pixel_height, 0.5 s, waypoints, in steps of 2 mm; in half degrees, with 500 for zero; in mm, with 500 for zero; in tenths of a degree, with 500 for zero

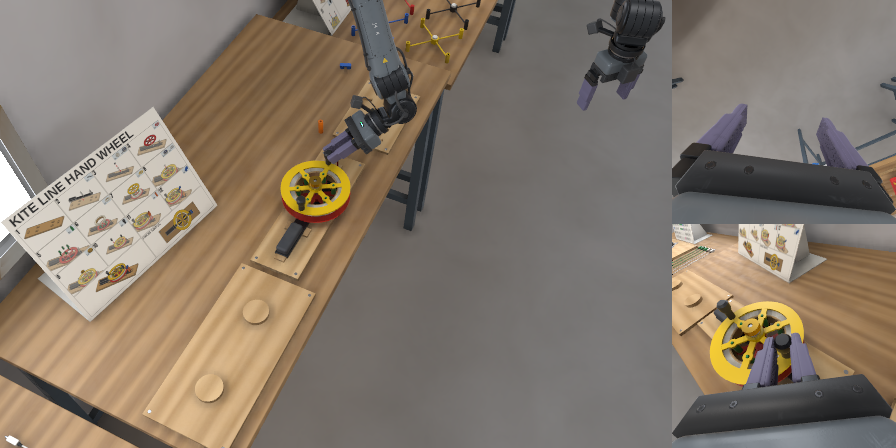R -17 1186 1082, -81 50 -30, -35 0 94, 21. L 595 979 1062, 0 100 0, 94 0 34, 94. Base. Camera 2097, 0 81 59, 100 0 0

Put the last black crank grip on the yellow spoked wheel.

R331155451500500500479 L602096559 B500500500
